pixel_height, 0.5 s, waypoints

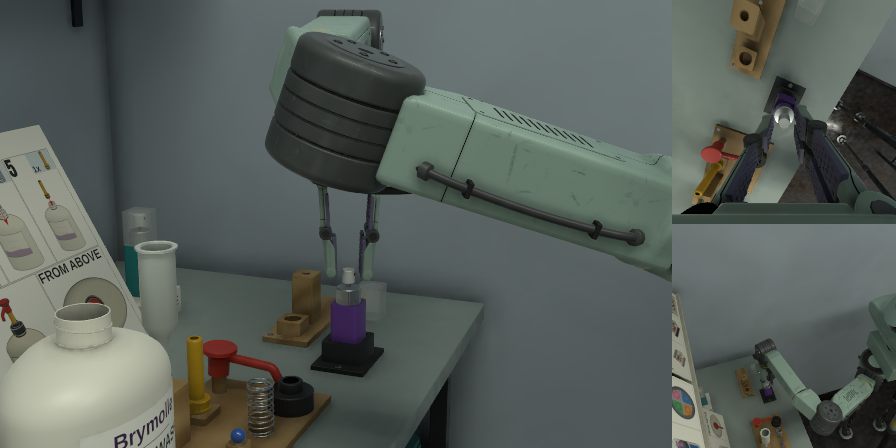R 15 301 1011, 0 100 1, 100 0 4, 26. Base. Camera 425, 0 25 97, 100 0 0

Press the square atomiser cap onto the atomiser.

R351241139500504500520 B500500500
